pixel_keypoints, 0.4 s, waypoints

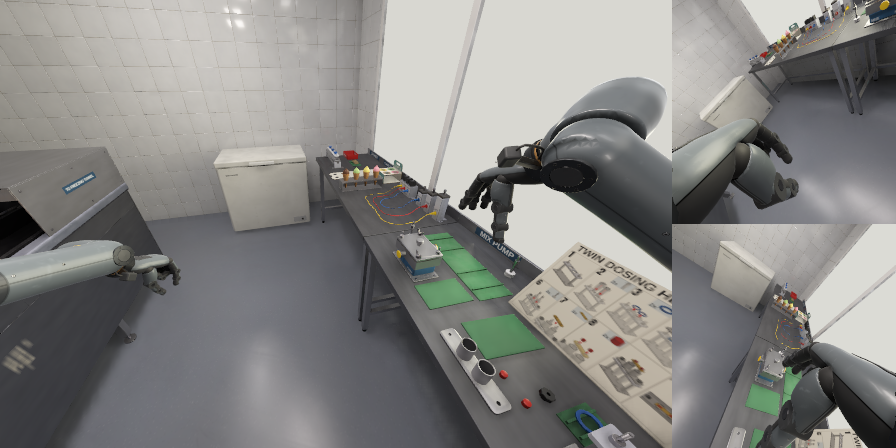R 293 -12 449, 0 84 55, 4 -55 83, 96, tips 17 -13 122, 29 106 123, 6 107 125, -18 107 121. L -504 183 670, 0 84 54, -22 52 -82, 11, tips 17 -27 124, 25 -66 125, 6 -44 75, -13 -40 67. Base. Camera 719, 0 -84 -55

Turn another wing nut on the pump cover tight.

R669402510660515508631469507 L316543507329592510336585499t500500500i500500500m500500499r500500500 B576496438
